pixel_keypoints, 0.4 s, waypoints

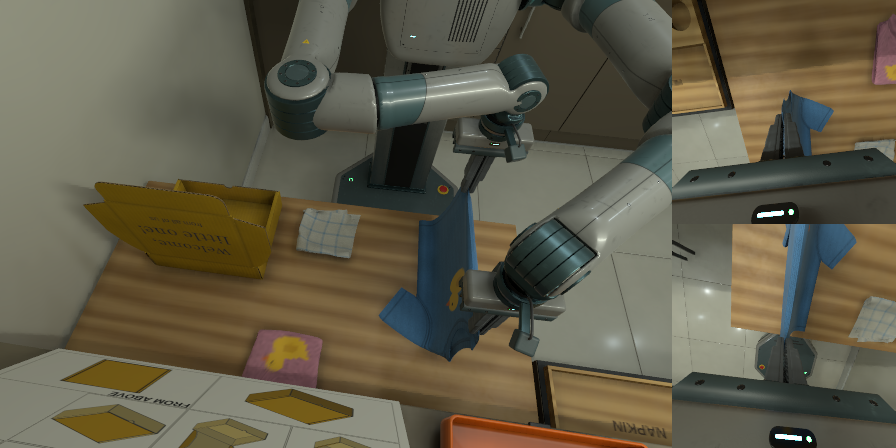R 281 -82 823, -1 52 85, -99 -11 6, 3. L 245 175 667, 0 53 85, -99 -11 6, 4. Base. Camera 835, 1 -52 -85

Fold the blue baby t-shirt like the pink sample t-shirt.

R657353438640419447632417446 L677592420642634433654636433 B500500500
